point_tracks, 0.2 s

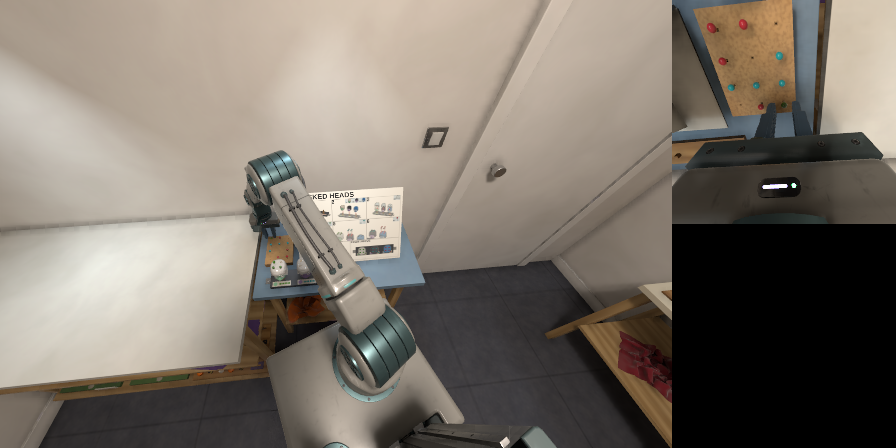R -282 48 966, 0 66 75, -100 7 -6, 22. Camera 816, 0 -66 -75
0: (262.7, 215.0, 0.876)
1: (274.5, 233.8, 0.967)
2: (264.5, 234.6, 0.964)

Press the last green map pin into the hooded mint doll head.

0: (263.3, 216.8, 0.883)
1: (274.9, 235.2, 0.975)
2: (265.0, 236.0, 0.972)
